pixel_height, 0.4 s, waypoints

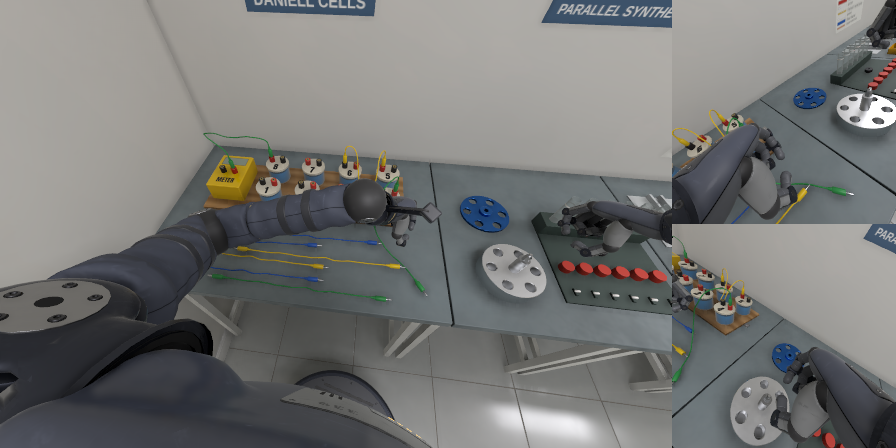R 473 434 281, -26 97 -1, -5 0 100, 8, tips 18 30 107, 18 64 108, 6 43 74, -10 40 66, -21 39 60. L 169 490 333, 30 94 -17, -48 0 -87, 9, tips 18 -30 106, 18 -64 108, 6 -44 74, -10 -40 66, -21 -39 59. Base. Camera 643, 0 80 60, 100 0 0

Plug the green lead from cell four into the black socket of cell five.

R566240209t500500500i500500500m500500500r500499500l500500500 L421267083494550494499t501500500i500500500m499500500r500500500l499500499 B500500500
